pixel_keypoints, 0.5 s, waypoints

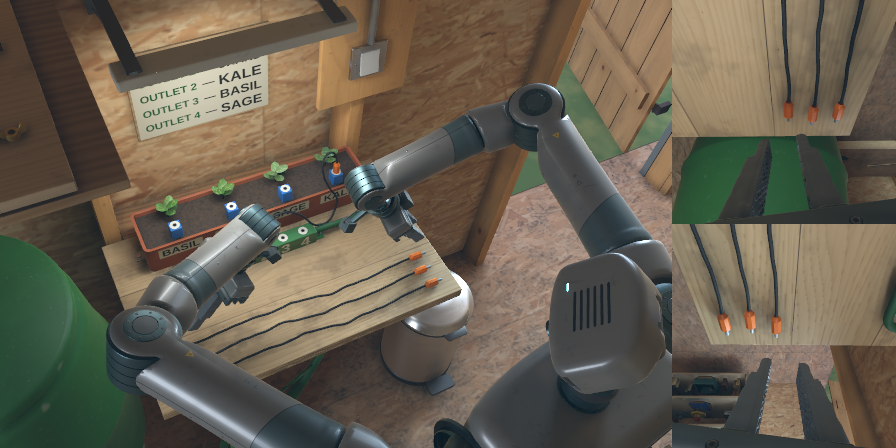R 172 11 1535, 44 31 84, -35 -81 48, 30. L -289 183 1371, -56 68 47, 53 74 -42, 30. Base. Camera 1314, 7 -61 -79

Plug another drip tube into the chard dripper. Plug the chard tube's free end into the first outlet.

R547531542584552533570524535 L389617551353685528344655532 B500500500
